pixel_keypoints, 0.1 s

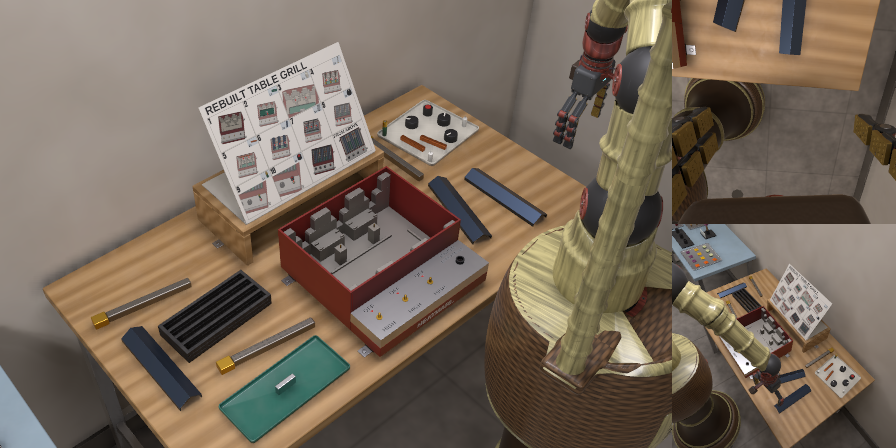R 556 -215 1873, 0 71 70, 67 -52 53, 132. Base. Camera 1503, 0 -71 -70

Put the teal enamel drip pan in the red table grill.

R749307509721394509755349508
